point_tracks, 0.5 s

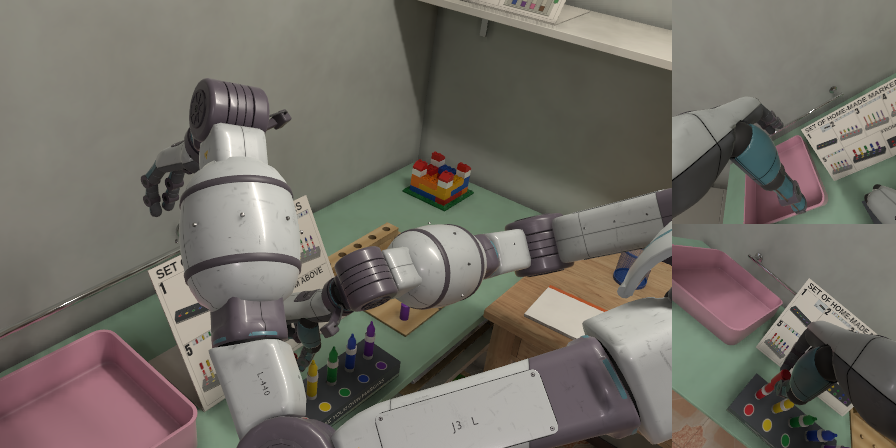R -77 241 1237, -7 84 54, -84 -35 42, 4, tips 21 42 153, 23 78 155, 9 55 79. L -224 -7 1074, -5 84 54, 77 38 -52, 119, tips 22 14 152, 30 -130 154, 6 -130 154. Base. Camera 1050, 6 -84 -54
0: (294.9, 305.5, 1.172)
1: (297.7, 359.9, 1.232)
2: (286.7, 354.1, 1.242)
3: (0.021, 0.042, 0.153)
4: (0.023, 0.078, 0.155)
5: (0.009, 0.055, 0.079)
10: (186.8, 149.6, 1.009)
11: (221.8, 235.9, 1.038)
12: (163.3, 202.4, 1.110)
13: (0.022, 0.014, 0.152)
14: (0.030, -0.130, 0.154)
15: (0.006, -0.130, 0.154)
base: (0.000, 0.000, 0.000)

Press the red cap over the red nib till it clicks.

0: (294.9, 319.0, 1.189)
1: (296.6, 371.4, 1.250)
2: (287.7, 366.6, 1.258)
3: (0.022, 0.050, 0.151)
4: (0.024, 0.068, 0.152)
5: (0.009, 0.056, 0.079)
10: (186.9, 149.5, 1.009)
11: (221.8, 235.8, 1.038)
12: (163.3, 202.3, 1.110)
